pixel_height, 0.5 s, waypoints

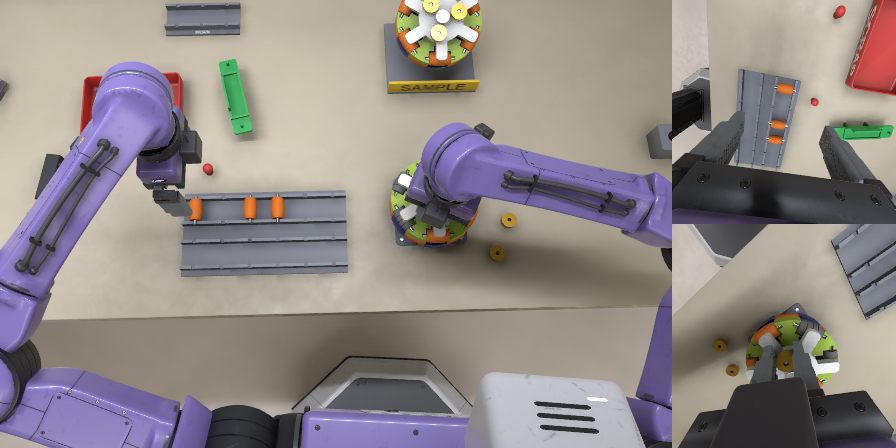R 150 866 274, 0 100 0, -92 0 40, 24. L -219 788 307, 0 100 0, -3 0 100, 94. Base. Camera 963, 0 96 29, 100 0 0

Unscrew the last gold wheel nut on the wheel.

R438212097500383500497 L182175175 B500500500
